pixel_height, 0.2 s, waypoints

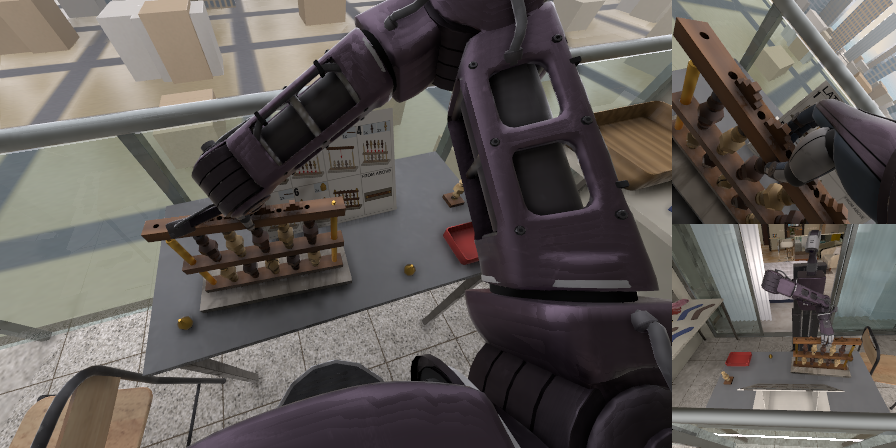R -162 357 268, 0 100 1, -47 -1 88, 32, tips 13 22 105, 17 64 106, 3 69 106, -11 55 105, -23 62 92. Base. Head -15 54. Camera 624, 0 81 58, 100 0 0

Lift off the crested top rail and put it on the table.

R246215273500500500485t501528489i500486497m500500500r502486495l501499499 B500500500
